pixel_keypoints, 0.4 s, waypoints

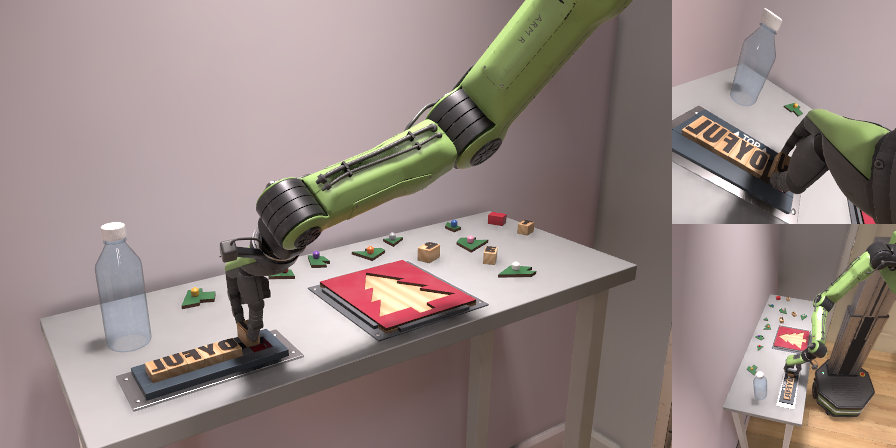R -128 142 940, -4 95 32, -51 -30 81, 18, tips 15 24 124, 15 68 125, 7 45 63, -11 43 56. Base. Camera 491, -3 -94 -33

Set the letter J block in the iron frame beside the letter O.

R409532501413655507407644495t501511497i502488497m500500500r500500500 B500500500
